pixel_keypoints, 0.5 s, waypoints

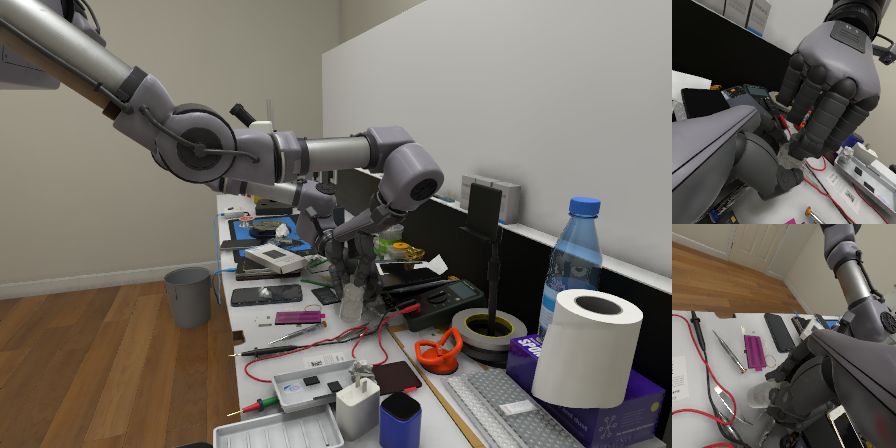R 30 97 715, 1 96 28, -79 -17 59, 11, tips 19 32 123, 21 56 124, 5 60 125, -12 41 57, -27 39 52. L 32 132 734, -11 72 -69, -99 -2 13, 31, tips 22 -25 124, 23 -72 126, 5 -68 125, -12 -43 56, -28 -40 50. Base. Camera 378, -1 -96 -28

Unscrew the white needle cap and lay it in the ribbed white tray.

R515482501521578509510577491t498512496i500494498m500492497r500501499l500502499 L518536499503609498521610500t502454477i497529490m500522491r500500500l500501501 B500500500
